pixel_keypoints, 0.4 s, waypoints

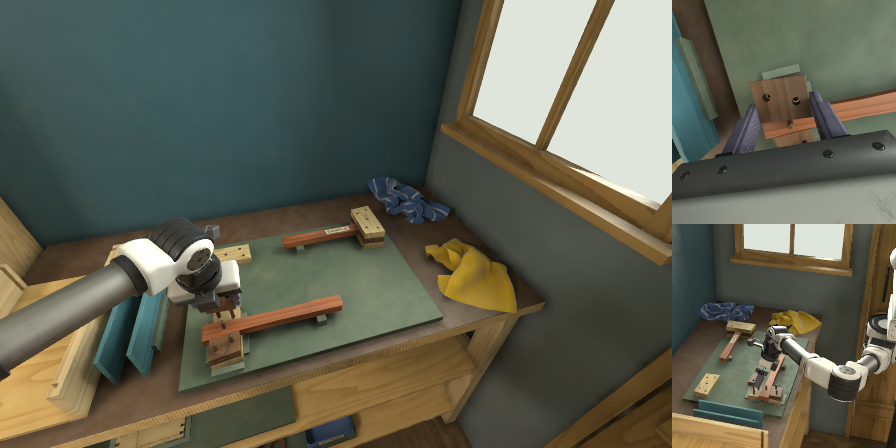R -236 159 599, -9 57 82, 96 -17 22, 57. Base. Camera 593, 0 -79 -61

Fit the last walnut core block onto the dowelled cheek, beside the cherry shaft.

R368581504366623504401612501 B500500500
